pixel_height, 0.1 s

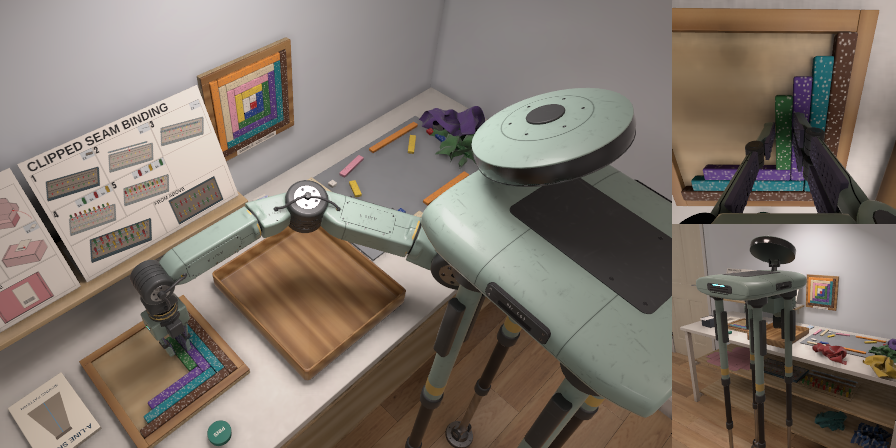R -349 1158 664, 0 100 0, 73 0 68, 23. Base. Camera 1203, 2 74 67, 100 -2 0

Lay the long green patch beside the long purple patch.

R175344045500500500513 B500500500
